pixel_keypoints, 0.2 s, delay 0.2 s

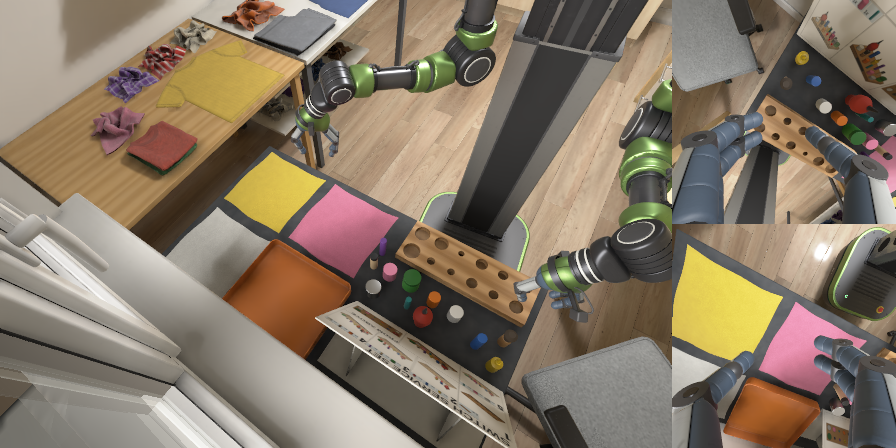R -54 -214 1051, 6 52 85, 100 1 -8, 65, tips 0 -42 145, 12 41 147, -12 41 147. L 422 153 757, 7 52 85, -99 -5 11, 46, tips 0 32 145, 12 -31 147, -12 -31 147. Base. Camera 1000, -7 -52 -85

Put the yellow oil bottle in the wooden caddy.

R478359538469404534494404535t500500500i500500500m500500500 L717589555675618548710621548t500500500i500500500m500500500
